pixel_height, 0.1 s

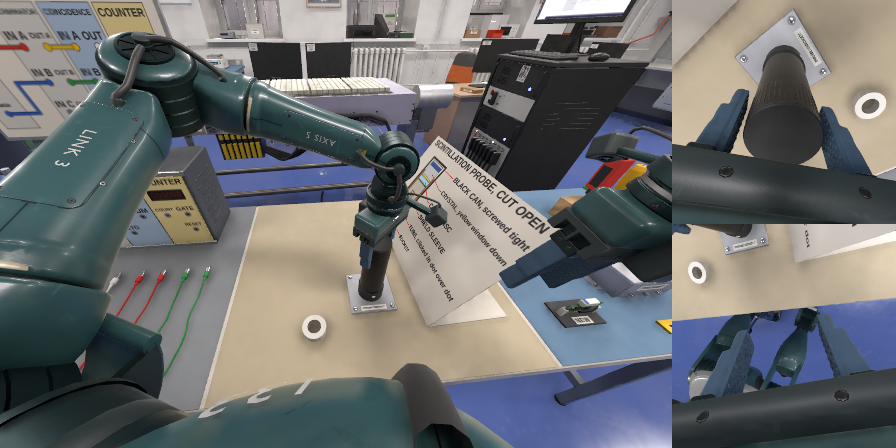R 244 229 165, -25 96 14, 96 23 15, 60. L 84 350 313, 0 100 1, -69 0 -73, 63. Base. Head 18 41. Camera 499, 0 66 75, 100 0 0

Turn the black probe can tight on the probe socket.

R534276270 L375252149500481500480
